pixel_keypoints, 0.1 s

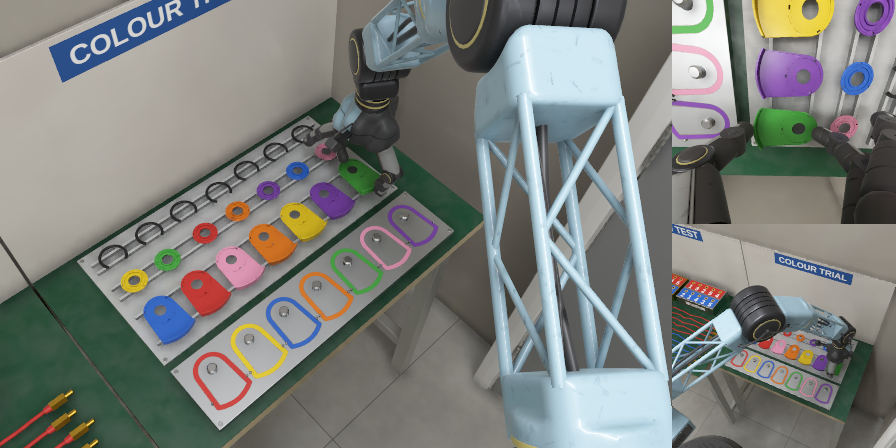R 48 -104 1196, -7 56 82, -68 -63 37, 78, tips 0 -53 176, 30 114 165, 0 48 177, -30 114 165. Camera 951, 6 -58 -81

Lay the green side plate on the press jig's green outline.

R531361477540447481509407477t500504500i500498501m500494499r500498501
